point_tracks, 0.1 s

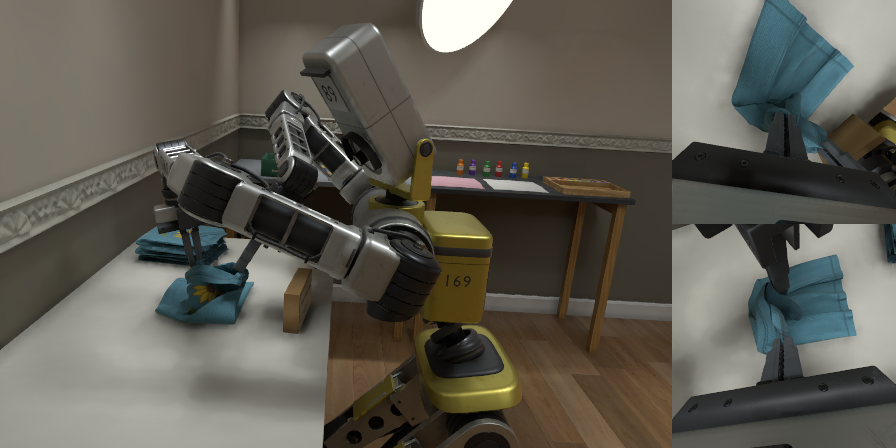R -185 79 1080, -54 81 23, 1 -26 96, 3. L -277 73 1091, 14 96 26, 94 -21 26, 4. Base. Camera 1255, 6 -96 -27
0: (272.3, 213.5, 1.052)
1: (239.4, 265.3, 1.069)
2: (241.5, 261.3, 1.091)
10: (181.7, 201.5, 1.060)
11: (200.6, 258.8, 1.094)
12: (188.6, 261.5, 1.088)
base: (0.000, 0.000, 0.000)

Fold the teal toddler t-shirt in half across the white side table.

0: (271.2, 213.8, 1.056)
1: (239.1, 265.4, 1.074)
2: (240.9, 262.0, 1.093)
10: (180.7, 201.8, 1.061)
11: (198.4, 259.0, 1.096)
12: (188.2, 261.5, 1.090)
